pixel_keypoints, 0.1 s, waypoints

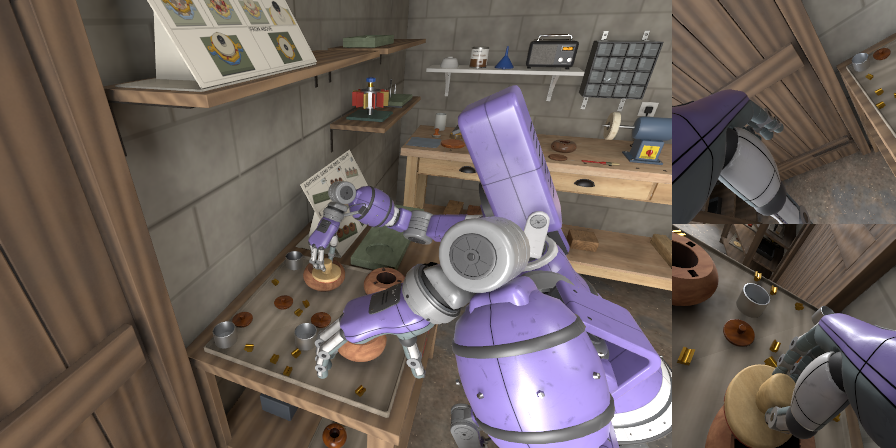R -32 120 1106, 1 87 49, -61 39 -69, 27, tips 14 23 124, 24 66 125, 5 64 125, -10 43 56. L 48 180 476, 2 87 49, 98 9 -20, 96, tips 15 12 123, 21 -106 124, 4 -106 125, -13 -107 122. Base. Camera 1592, -2 -87 -49

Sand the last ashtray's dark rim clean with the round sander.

R498492549501537541496545551t503525492i498488496m500487495r500499500 L538596503579714503492692502 B500500500
